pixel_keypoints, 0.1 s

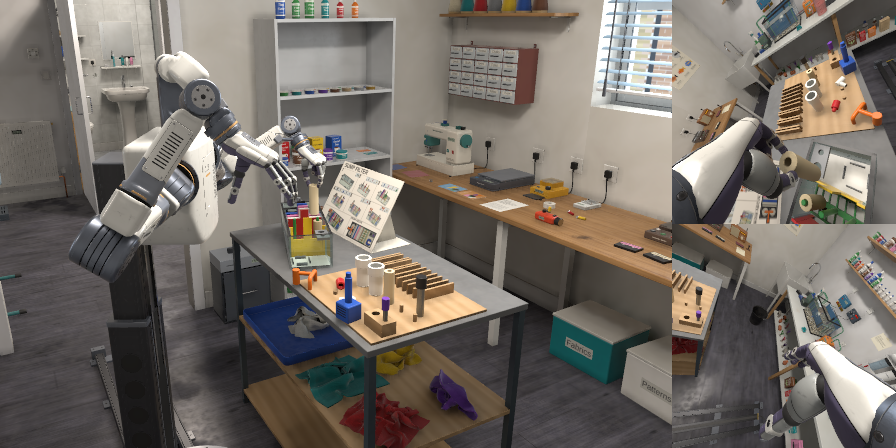R -148 -52 1210, 1 95 33, 100 -1 0, 96, tips 15 -12 123, 21 106 124, 4 106 125, -13 107 122, -28 104 102. L -80 -145 2186, 1 95 32, -84 -17 52, 15, tips 15 -26 124, 15 -68 125, 7 -44 63, -10 -42 56, -22 -42 51. Base. Camera 869, -1 -95 -33

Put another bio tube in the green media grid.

R422371500 L471389519470436517474438521t501483495i502516495m500500500r500500500l501501501 B500500500
